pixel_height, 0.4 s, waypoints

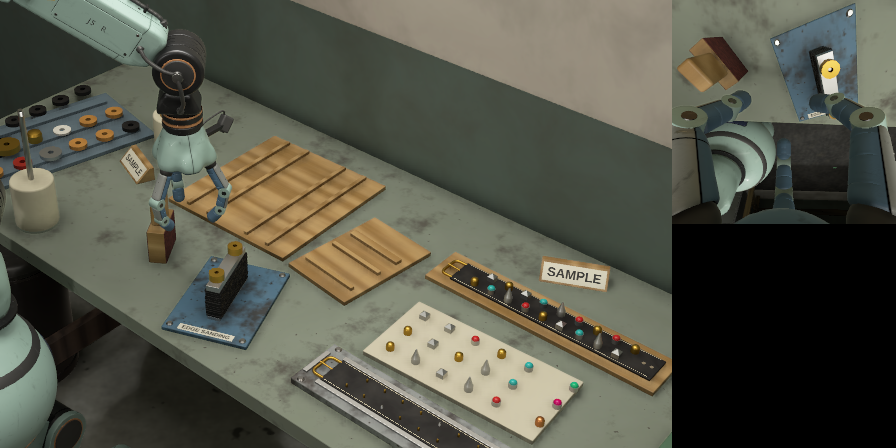R -204 985 1406, -1 100 -1, 38 0 -93, 67, tips 0 -47 147, 33 19 147, -34 19 147. Base. Camera 1133, 1 58 81, 100 -2 0

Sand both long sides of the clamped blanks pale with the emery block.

R177197152501466501486t500507500i497498500m504498500 B500500500
